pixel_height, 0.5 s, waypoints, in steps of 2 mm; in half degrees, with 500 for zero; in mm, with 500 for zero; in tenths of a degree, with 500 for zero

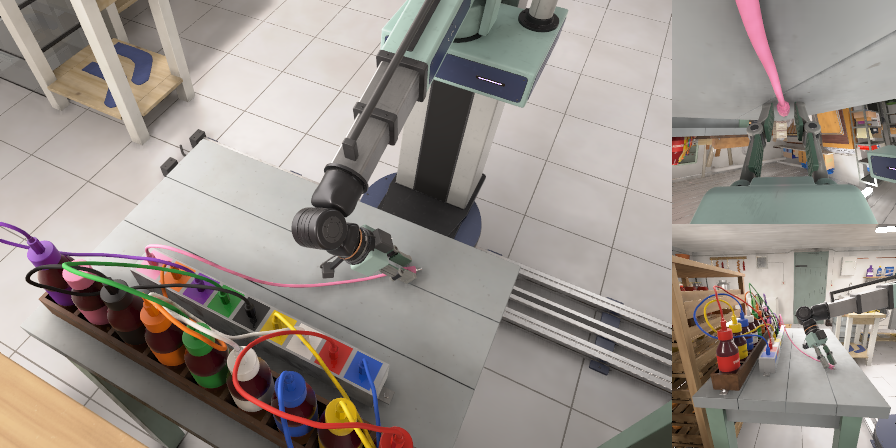R 127 846 530, 70 71 10, -14 0 99, 27. Base. Camera 1666, -1 80 60, 100 1 0

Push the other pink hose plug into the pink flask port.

R404267410499500500473 B500500500
